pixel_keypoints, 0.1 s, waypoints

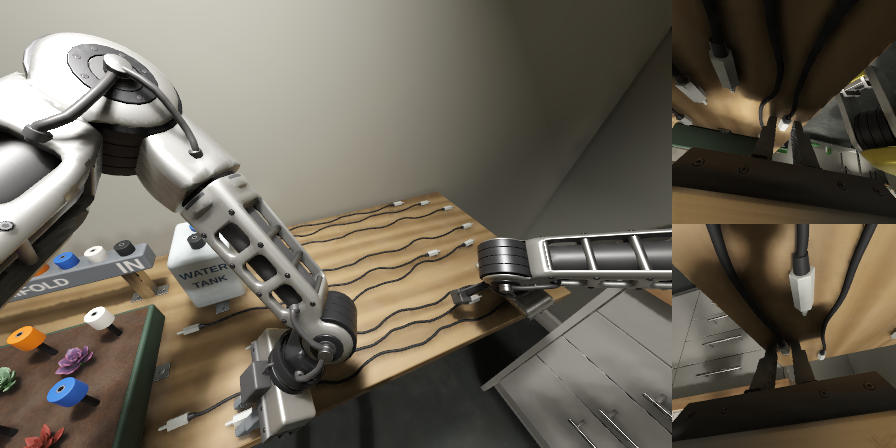R 372 150 478, 61 45 66, -33 -61 72, 21. L -131 272 332, -60 74 31, 38 60 -71, 21. Base. Head 0 40. Camera 438, 0 -77 -64

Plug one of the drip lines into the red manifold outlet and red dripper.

R671582501682614518674601486 L453711499410793524408769479 B500500499 E500500
